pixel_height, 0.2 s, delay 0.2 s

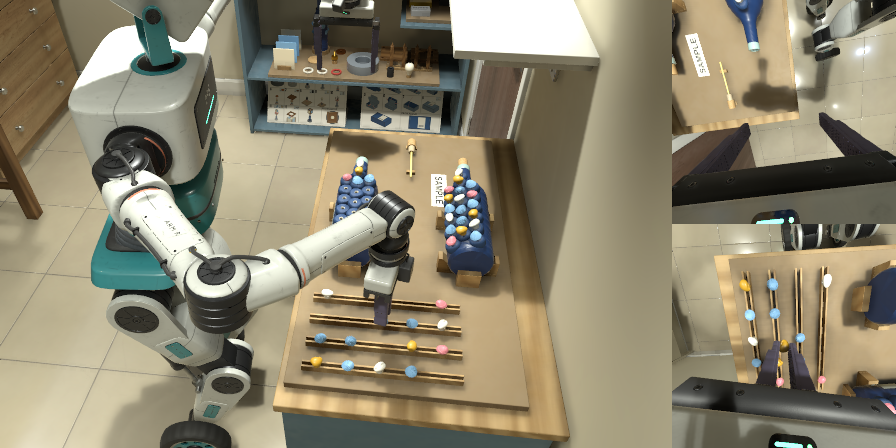R 88 874 662, 1 100 0, 31 -1 95, 17. L 26 734 1359, 0 100 0, -99 0 11, 128. Base. Camera 988, 0 69 72, 100 0 0

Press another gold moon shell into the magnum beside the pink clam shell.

R372264164500565500484 L345065253 B500500500
